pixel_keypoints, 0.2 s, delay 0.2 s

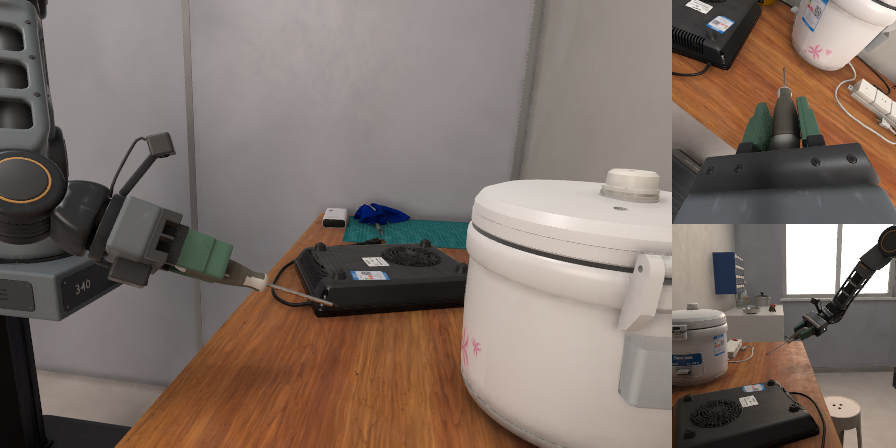R -137 42 484, 85 35 38, 47 -21 -86, 32. Camera 313, 4 -97 -24

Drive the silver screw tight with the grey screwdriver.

R328380512407488514417480585
